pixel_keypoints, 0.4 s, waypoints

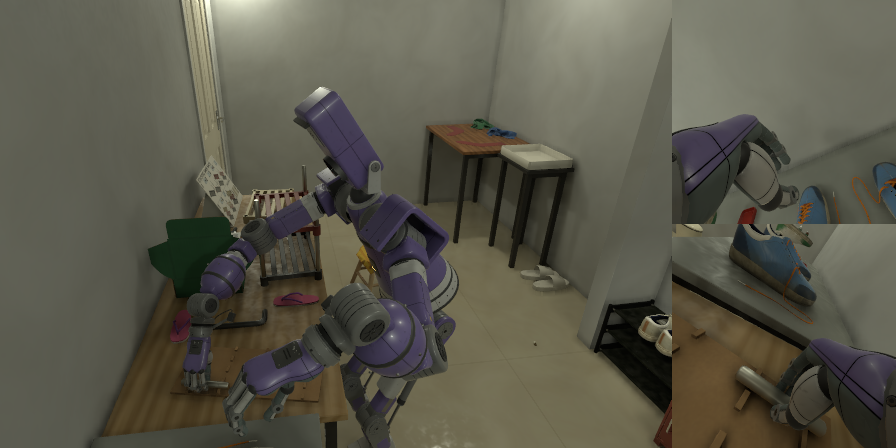R -374 455 1213, 1 90 43, -8 43 -90, 15, tips 15 30 125, 21 61 125, 4 61 125, -13 60 122. L -122 286 638, -30 91 30, 88 14 46, 30, tips 15 -24 124, 21 -69 125, 4 -70 125, -13 -70 121. Base. Camera 955, -1 -90 -43

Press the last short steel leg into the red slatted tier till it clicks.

R363684498370728492368737504t503529489i499485495m501491497r501496498 L439683500t500500500i500500500m499500500r500500500 B500500500
